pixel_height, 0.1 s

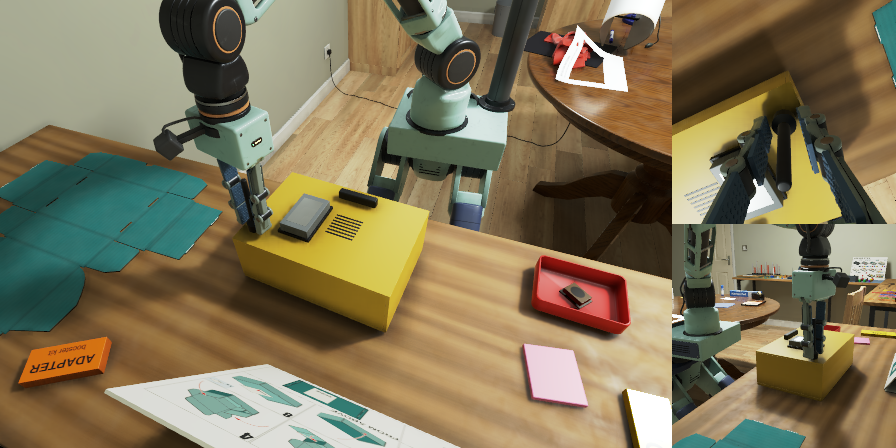R -149 414 438, -1 100 -1, -81 0 59, 31. Base. Camera 545, -3 71 71, 100 4 0

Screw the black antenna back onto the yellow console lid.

R251214131500500500469 B500500500
